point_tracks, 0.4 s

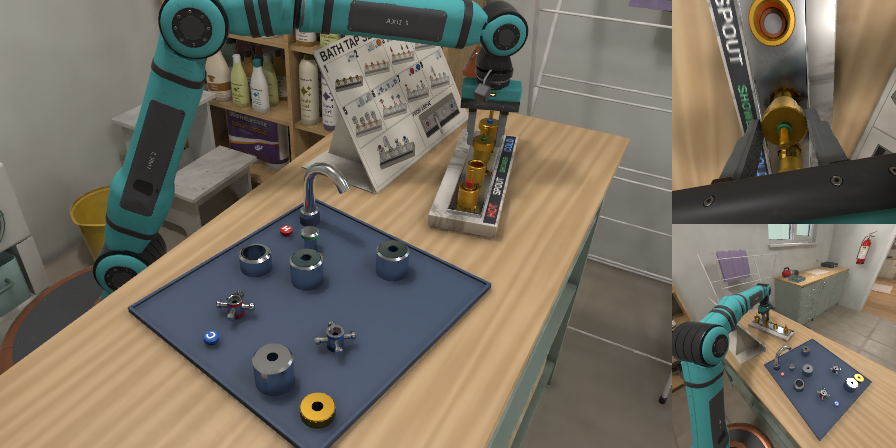R 303 -174 1229, 1 82 58, -98 -11 18, 45. Base. Camera 652, -1 -82 -58
0: (491.5, 82.1, 1.160)
1: (499.6, 139.4, 1.223)
2: (467.3, 136.5, 1.235)
base: (0.000, 0.000, 0.000)

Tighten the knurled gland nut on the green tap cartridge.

0: (490.8, 82.3, 1.160)
1: (489.1, 144.1, 1.208)
2: (476.5, 132.3, 1.251)
